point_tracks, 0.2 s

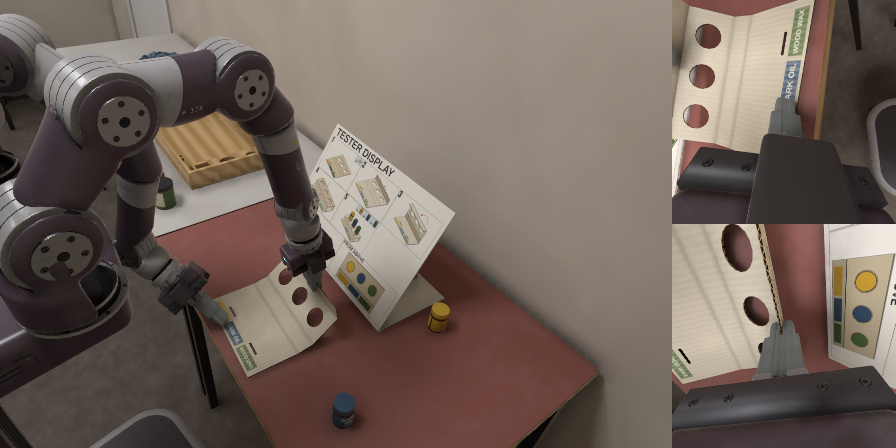R -46 123 966, 11 71 69, 85 -43 31, 2. L -240 193 957, 70 66 27, -70 72 4, 0. Base. Camera 1586, 5 -78 -63
0: (304.7, 242.3, 0.883)
1: (308.8, 283.8, 0.963)
2: (317.7, 279.0, 0.969)
10: (174.2, 279.2, 0.925)
11: (216.5, 318.9, 0.957)
12: (223.1, 312.1, 0.957)
base: (0.000, 0.000, 0.000)

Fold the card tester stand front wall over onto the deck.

0: (305.0, 242.9, 0.885)
1: (309.4, 284.1, 0.965)
2: (317.6, 279.7, 0.971)
10: (174.4, 282.4, 0.931)
11: (216.5, 321.9, 0.963)
12: (223.0, 315.1, 0.962)
